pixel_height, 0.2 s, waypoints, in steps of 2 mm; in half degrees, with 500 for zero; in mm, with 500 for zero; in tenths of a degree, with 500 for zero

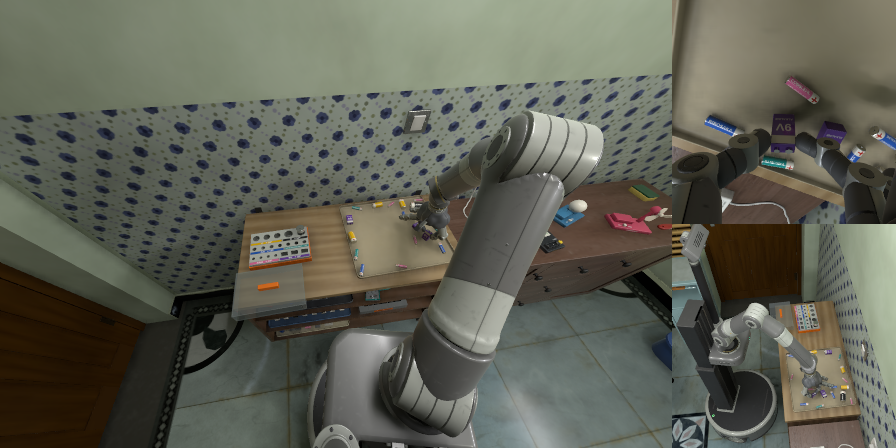R 383 747 558, 17 98 12, -59 0 81, 24, tips 0 -26 176, 30 120 161, 0 22 178, -30 118 163. Base. Camera 1652, 0 78 63, 100 0 0

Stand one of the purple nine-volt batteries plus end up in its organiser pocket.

R426231452489500516497t500501500i500500500m500499499r500504496
